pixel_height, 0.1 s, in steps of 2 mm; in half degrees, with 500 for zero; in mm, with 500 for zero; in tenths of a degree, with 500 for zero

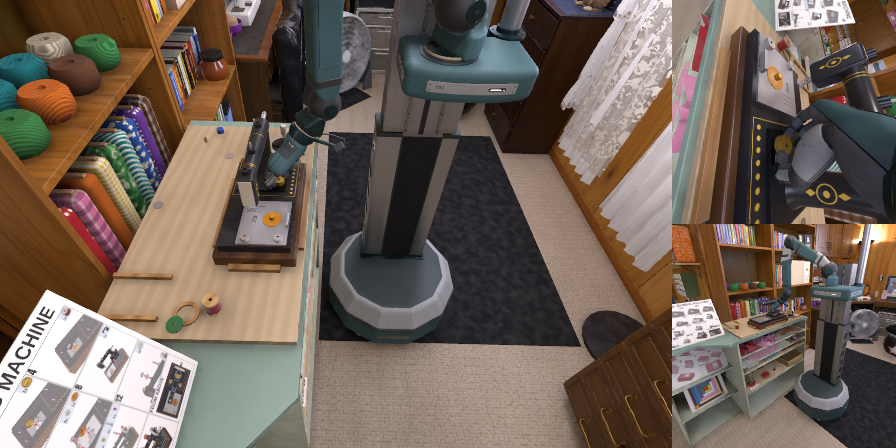R -136 651 713, -26 94 23, -66 0 -75, 11, tips 15 30 106, 18 66 110, 6 45 70. Base. Camera 1606, 2 75 66, 100 -2 0

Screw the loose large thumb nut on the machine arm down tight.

R277181478500500501507t501495501i501504498m500500500 B500500500
